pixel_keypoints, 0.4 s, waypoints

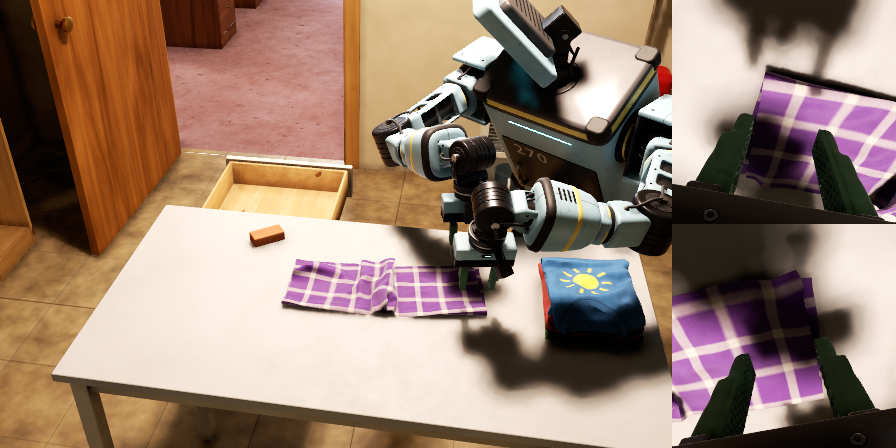R 274 55 1541, 2 92 38, 100 -2 -1, 47. L 278 116 1450, 1 70 72, -100 1 0, 46. Base. Camera 1813, -1 -83 -56

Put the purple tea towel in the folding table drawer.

R630485517611561519642562517 L642550521618610520651612518 B500500500
